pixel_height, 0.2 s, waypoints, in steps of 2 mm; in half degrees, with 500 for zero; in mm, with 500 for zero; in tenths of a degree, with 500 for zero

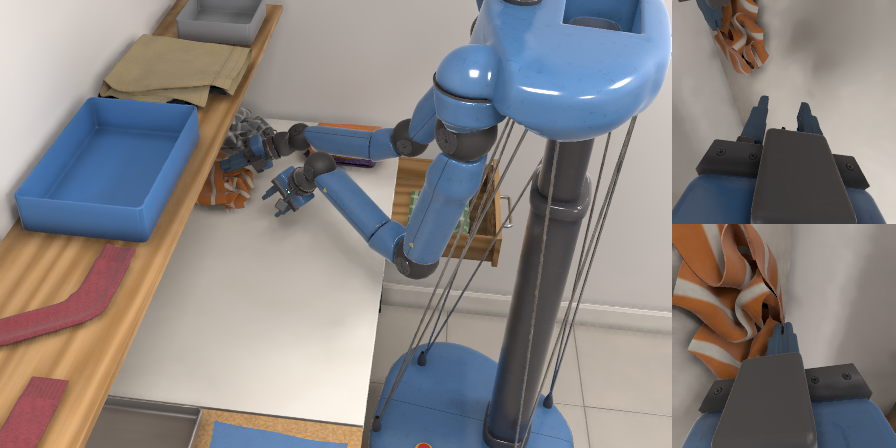R -281 1255 1861, -92 37 -10, -35 -91 -21, 2. L -133 1224 1649, -51 76 39, 61 65 -46, 43. Base. Camera 2083, 1 62 79, 100 -2 0

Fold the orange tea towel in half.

R226164415498502500498 L274203430 B500500500
